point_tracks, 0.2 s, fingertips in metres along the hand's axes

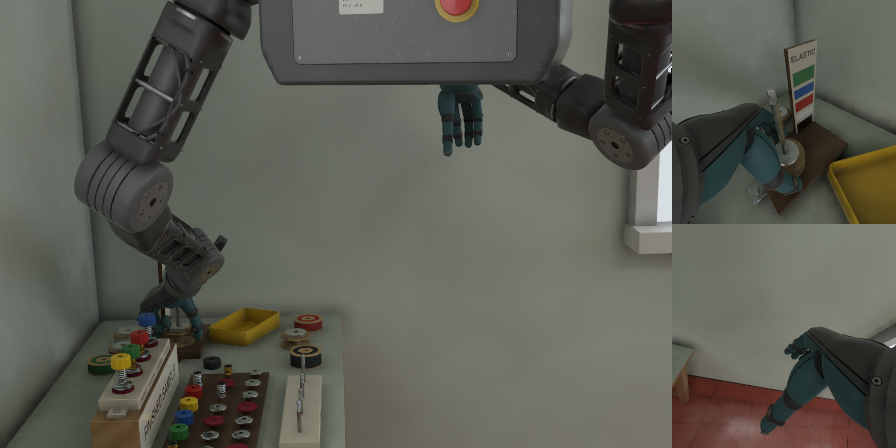R 207 -138 1640, 3 98 22, 33 -21 92, 96, tips 15 -12 123, 21 106 124, 4 106 125, -13 107 122. L -290 196 1726, 18 80 57, 93 4 -36, 66, tips 15 -6 124, 24 -87 126, 6 -87 125, -10 -40 66. Base. Camera 591, -3 -98 -21
0: (454.1, 73.9, 1.614)
1: (447.0, 148.2, 1.587)
2: (461.2, 139.2, 1.693)
3 thumb: (0.015, -0.012, 0.123)
4 index: (0.021, 0.106, 0.124)
5 middle: (0.004, 0.106, 0.125)
6 ring: (-0.013, 0.107, 0.122)
10: (157.7, 280.0, 1.657)
11: (197.2, 332.3, 1.710)
12: (156.3, 328.5, 1.741)
13 thumb: (0.015, -0.006, 0.124)
14 index: (0.024, -0.087, 0.126)
15 middle: (0.006, -0.087, 0.125)
16 ring: (-0.010, -0.040, 0.066)
base: (0.000, 0.000, 0.000)

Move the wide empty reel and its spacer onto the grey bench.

0: (454.1, 73.9, 1.614)
1: (446.9, 148.2, 1.587)
2: (461.1, 139.2, 1.693)
10: (157.4, 279.8, 1.657)
11: (195.3, 332.1, 1.711)
12: (157.4, 328.5, 1.739)
13 thumb: (0.015, -0.011, 0.124)
14 index: (0.024, -0.082, 0.126)
15 middle: (0.006, -0.082, 0.125)
16 ring: (-0.010, -0.040, 0.065)
